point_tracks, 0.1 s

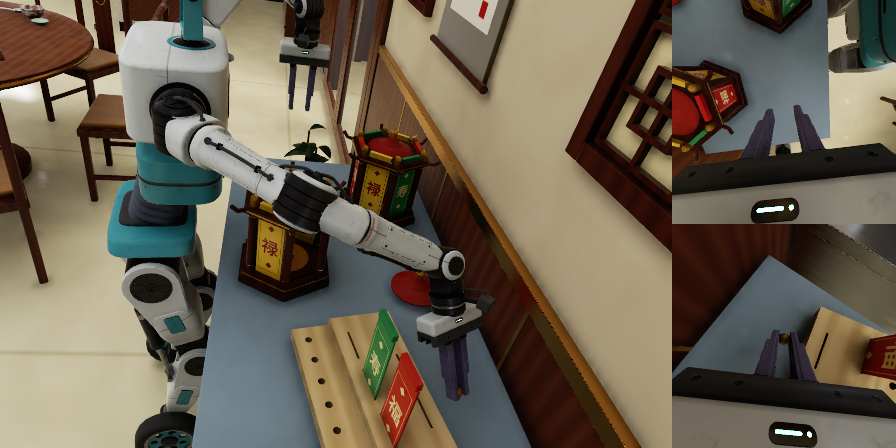R 237 325 930, 14 98 17, -84 21 -50, 17. L -103 -332 1328, -14 81 57, -99 -6 -16, 35. Base. Camera 834, 15 -81 -57
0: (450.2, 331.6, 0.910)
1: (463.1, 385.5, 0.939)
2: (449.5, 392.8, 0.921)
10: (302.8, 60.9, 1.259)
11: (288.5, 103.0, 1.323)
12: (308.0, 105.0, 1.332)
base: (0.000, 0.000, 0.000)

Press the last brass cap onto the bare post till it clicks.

0: (435.2, 305.5, 0.920)
1: (445.3, 360.6, 0.947)
2: (438.2, 364.4, 0.937)
10: (302.7, 60.9, 1.259)
11: (288.5, 103.0, 1.323)
12: (307.9, 105.0, 1.332)
